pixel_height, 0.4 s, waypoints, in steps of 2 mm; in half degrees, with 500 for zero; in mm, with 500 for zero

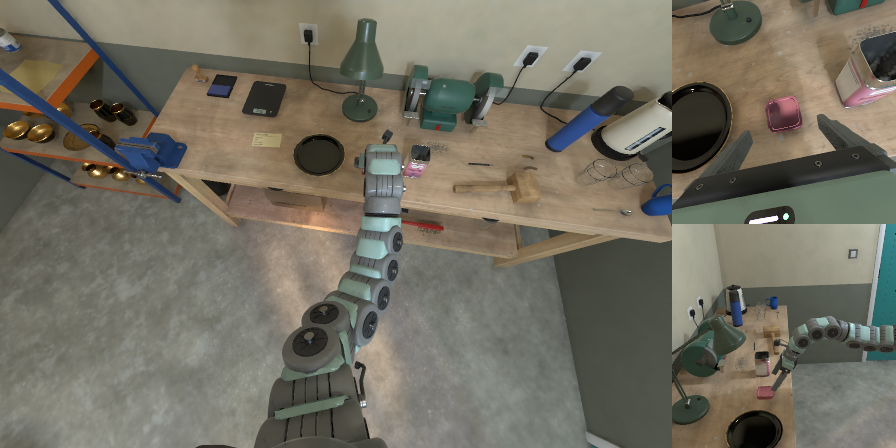R 142 723 517, 8 87 49, 99 0 -16, 110. Camera 1685, 0 93 36, 100 0 0

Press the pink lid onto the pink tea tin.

R371164458500500500486
